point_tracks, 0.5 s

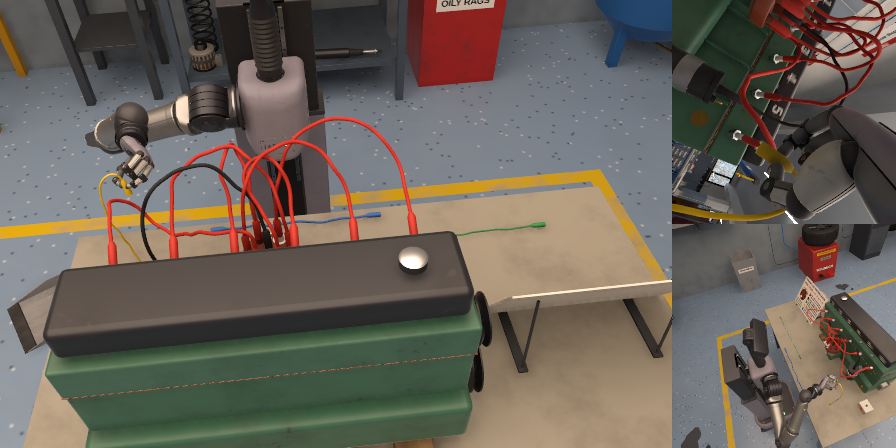R -417 -71 1183, -35 81 -47, 85 8 -51, 2, tips 14 28 90, 15 47 92, 5 38 53, -8 36 47. Base. Camera 1102, -4 -69 -72
0: (152.6, 141.1, 1.239)
1: (118.5, 186.7, 1.189)
2: (126.1, 187.2, 1.177)
3: (0.014, 0.028, 0.090)
4: (0.015, 0.047, 0.092)
5: (0.005, 0.038, 0.053)
6: (-0.008, 0.036, 0.047)
base: (0.000, 0.000, 0.000)

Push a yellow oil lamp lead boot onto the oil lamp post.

0: (143.8, 145.7, 1.265)
1: (102.4, 173.4, 1.179)
2: (110.7, 175.3, 1.173)
3: (0.015, 0.035, 0.088)
4: (0.016, 0.040, 0.089)
